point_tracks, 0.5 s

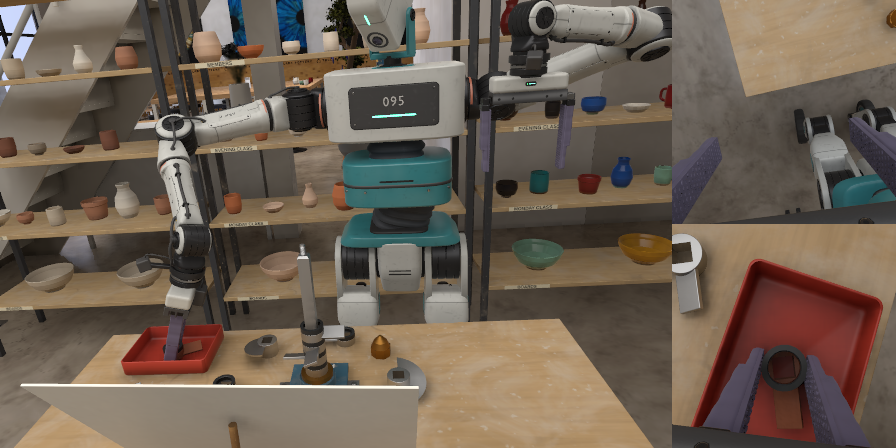R -352 270 970, -26 92 30, -12 -34 93, 41. L 366 -119 880, 8 93 35, -99 3 16, 128. Base. Camera 587, -8 -93 -35
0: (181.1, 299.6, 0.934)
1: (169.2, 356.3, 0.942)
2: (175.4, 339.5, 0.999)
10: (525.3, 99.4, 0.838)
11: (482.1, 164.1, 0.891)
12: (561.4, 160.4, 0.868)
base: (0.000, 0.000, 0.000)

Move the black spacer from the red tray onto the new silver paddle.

0: (180.9, 298.6, 0.933)
1: (168.2, 357.5, 0.934)
2: (176.0, 336.5, 1.005)
10: (525.3, 99.4, 0.838)
11: (482.0, 164.1, 0.891)
12: (561.3, 160.4, 0.868)
